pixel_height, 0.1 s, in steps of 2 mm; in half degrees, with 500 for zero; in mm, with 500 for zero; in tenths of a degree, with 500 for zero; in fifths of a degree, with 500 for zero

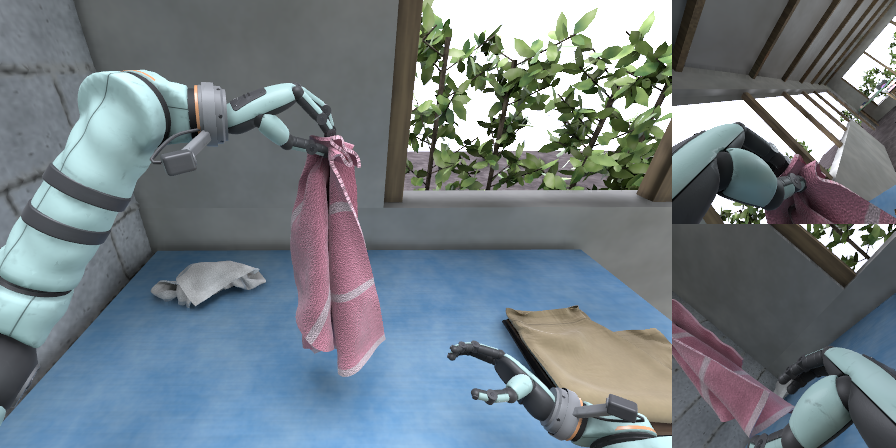R 188 403 312, -98 -16 -10, -10 0 99, 56, tips 13 5 104, 18 74 105, 3 73 105. L -15 97 393, 70 67 24, -63 74 -22, 0, tips 18 -35 104, 17 -50 107, 4 -46 104. Base. Head 0 20. Camera 1394, 0 46 89, 100 0 0

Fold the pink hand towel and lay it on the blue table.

R461368495500496500501t500500500i500500500m500499500 L322143649500509500499t501463475i498533482m500512492
